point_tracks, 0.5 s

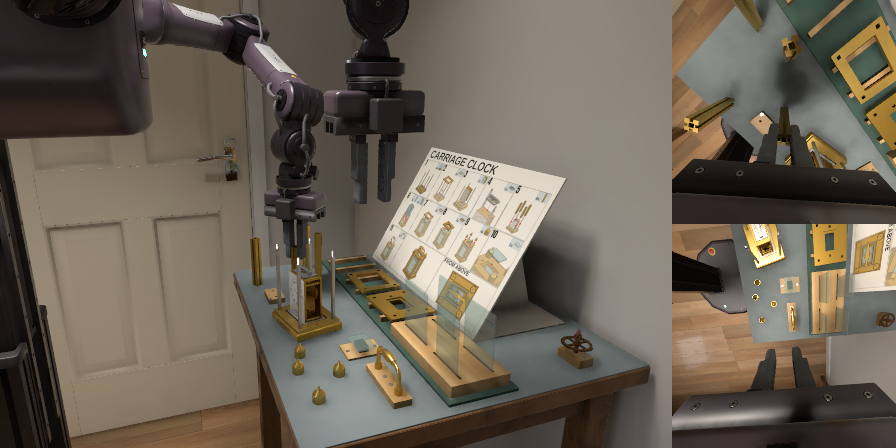R 45 -39 589, 0 96 29, 95 -9 30, 20. L -79 55 942, 0 96 28, 90 12 -42, 14. Base. Camera 411, 0 -96 -28
0: (373.5, 90.3, 0.555)
1: (356.1, 192.3, 0.583)
2: (386.4, 190.0, 0.595)
10: (293.4, 191.3, 0.908)
11: (302.7, 252.0, 0.935)
12: (287.5, 249.5, 0.949)
base: (0.000, 0.000, 0.000)

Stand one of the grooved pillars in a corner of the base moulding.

0: (373.5, 90.4, 0.555)
1: (356.2, 192.3, 0.583)
2: (386.5, 190.0, 0.595)
10: (293.2, 178.9, 0.900)
11: (299.2, 240.0, 0.930)
12: (290.5, 238.5, 0.939)
